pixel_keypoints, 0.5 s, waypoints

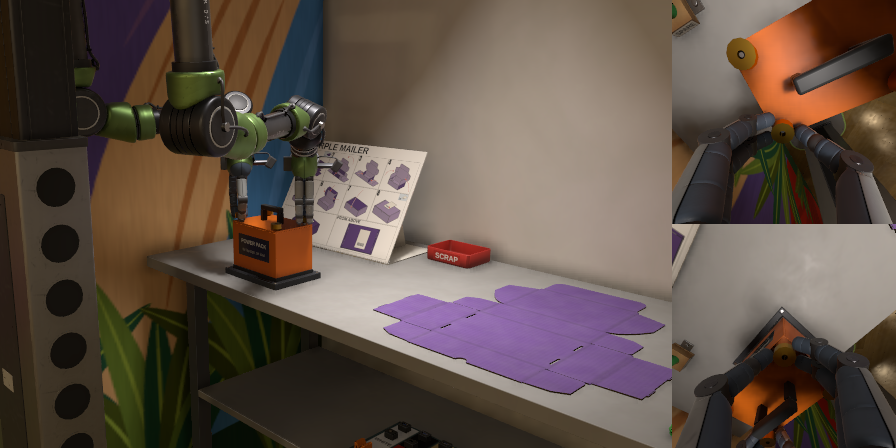R -71 -19 1607, -1 98 21, 4 21 -98, 21, tips 0 -20 145, 12 17 147, -12 18 146. L -219 -26 1638, -1 97 23, 24 22 -94, 21, tips 0 20 146, 12 -18 147, -12 -18 147. Base. Camera 1285, 1 -98 -22

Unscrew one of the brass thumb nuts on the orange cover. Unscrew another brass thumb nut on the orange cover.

R468406500467483494468486507t500520491i500484494m500484494 L404404500405482506403480493t500478490i500518493m500517494 B500500500
